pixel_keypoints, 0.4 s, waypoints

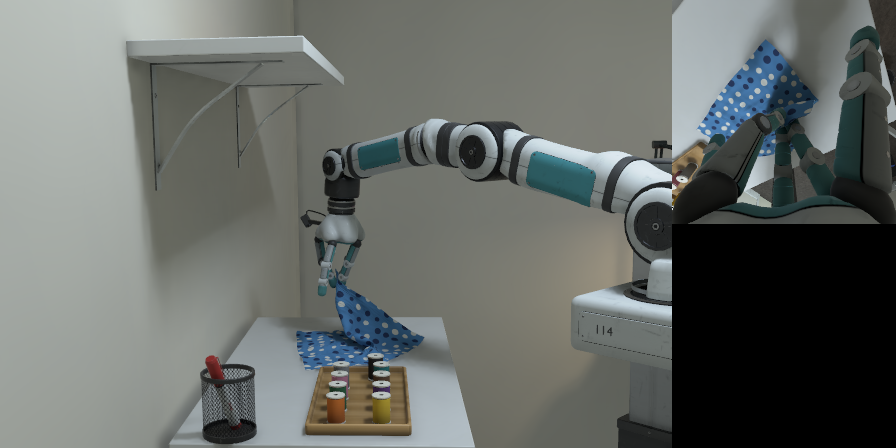R 6 122 1762, -4 98 19, 100 5 -5, 0, tips 0 -9 150, 100 -33 140, 6 4 150, -6 5 151, -89 -29 145. Camera 1410, -2 -99 -12

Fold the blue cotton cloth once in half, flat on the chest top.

R488533500476610504488612505t500520488i500500500m488486491r512486491
